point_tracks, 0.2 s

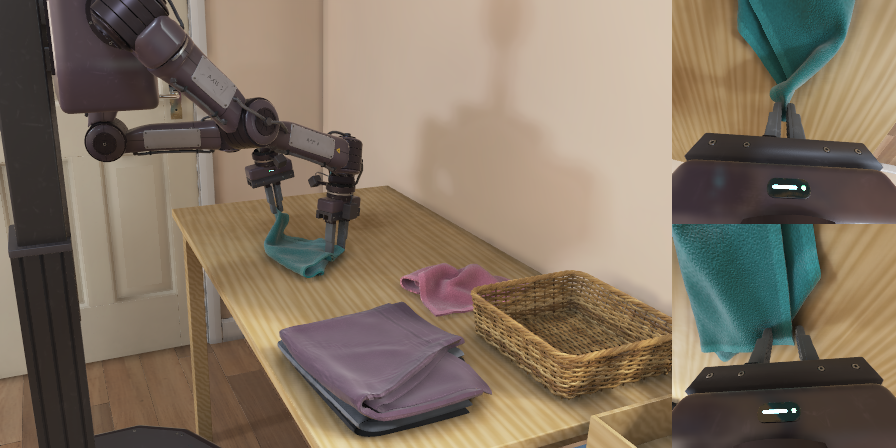R -2 54 1674, -9 97 24, 62 -13 77, 33. L -152 -42 1778, 15 91 38, -90 28 -32, 7. Base. Camera 623, 1 -95 -33
0: (338.8, 196.7, 1.646)
1: (327.4, 247.4, 1.654)
2: (341.1, 243.9, 1.695)
10: (266.8, 162.1, 1.732)
11: (270.6, 208.0, 1.774)
12: (280.4, 205.1, 1.782)
base: (0.000, 0.000, 0.000)

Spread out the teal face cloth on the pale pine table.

0: (337.4, 197.6, 1.643)
1: (327.3, 248.2, 1.654)
2: (339.3, 245.0, 1.689)
10: (266.7, 162.1, 1.732)
11: (270.9, 207.9, 1.774)
12: (280.1, 205.2, 1.782)
